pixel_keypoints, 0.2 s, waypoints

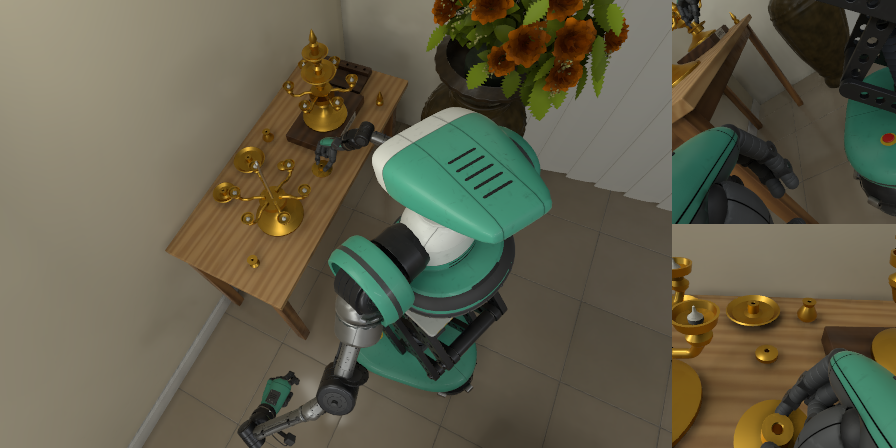R -50 -209 1447, -31 70 64, -67 -64 38, 12, tips 16 27 124, 16 64 125, 7 45 63, -10 43 56, -22 42 51. L -140 527 1315, 24 23 94, -28 95 -16, 24, tips 14 -27 124, 24 -66 125, 7 -66 125, -10 -40 66, -22 -40 60. Base. Camera 2022, -9 -44 -89

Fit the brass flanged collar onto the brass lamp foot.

R493347454484395457481390454t502511497i501488496m500499501r500500500l501499501 L442752500454755499458731500t500500500i500499500r500500500l500500500 B500501500
